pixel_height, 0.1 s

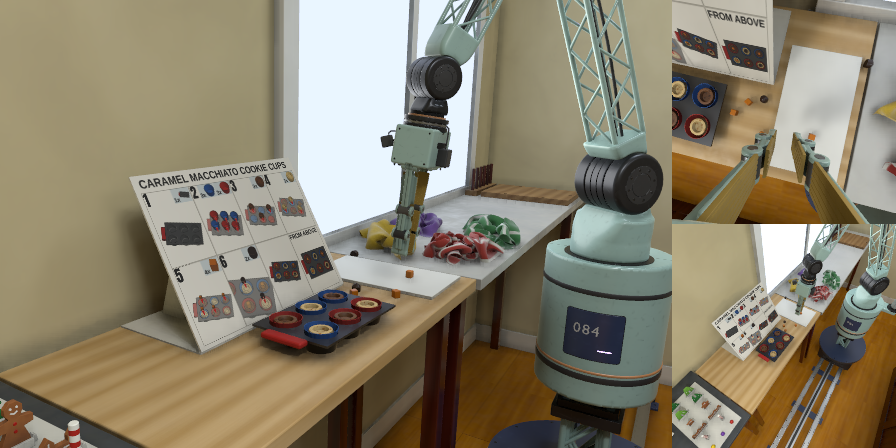R 150 295 1177, -13 99 -2, 45 7 89, 29. Base. Camera 397, 0 21 98, 100 -2 0

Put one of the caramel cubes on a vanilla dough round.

R408240096501512489500 B500500500
